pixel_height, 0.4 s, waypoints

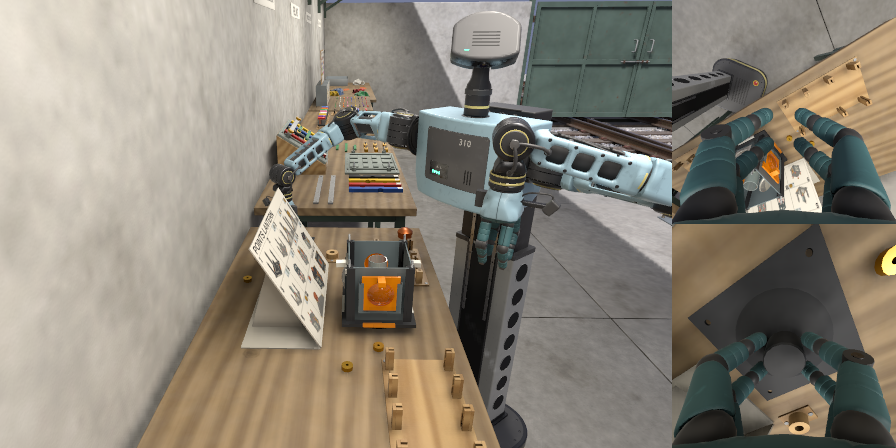R -179 635 1394, 0 100 0, 55 0 83, 35, tips 18 -26 131, 19 26 131, -19 26 131, -19 -25 131. L 300 380 743, 0 100 0, -54 0 -84, 22, tips 19 19 131, 19 -19 131, -19 -19 131, -19 19 131. Base. Camera 676, 0 39 92, 100 0 0

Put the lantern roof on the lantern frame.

R285235040500500500486t500505500i500492500m500492500r500507500 L495254296500500500501t500500500i500500500m500500500r500501500 B500500500
